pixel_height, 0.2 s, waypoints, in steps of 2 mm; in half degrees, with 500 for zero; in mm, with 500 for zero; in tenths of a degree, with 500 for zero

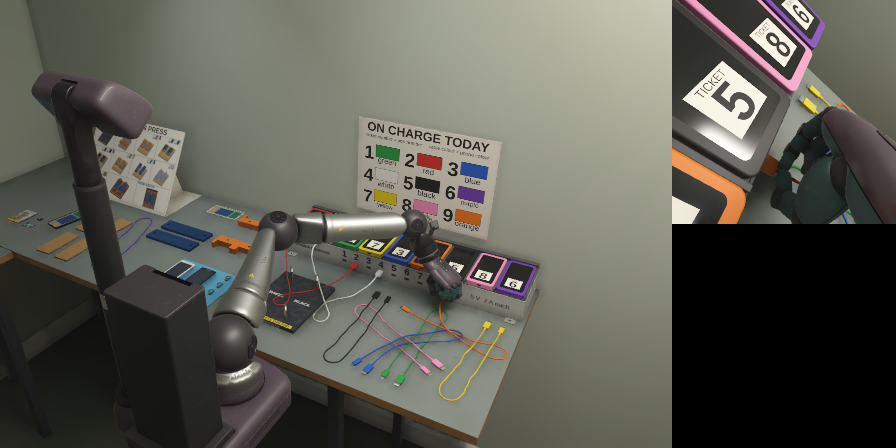R 290 956 1263, -8 100 -2, 87 6 -49, 0, tips 16 38 108, 19 51 109, 7 46 62, -10 43 55, -23 42 50. Base. Camera 1802, 0 49 87, 100 0 0

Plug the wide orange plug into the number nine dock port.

R442299423500500500500t505524482i506478481m500500500r501500500l500500500 B500500500
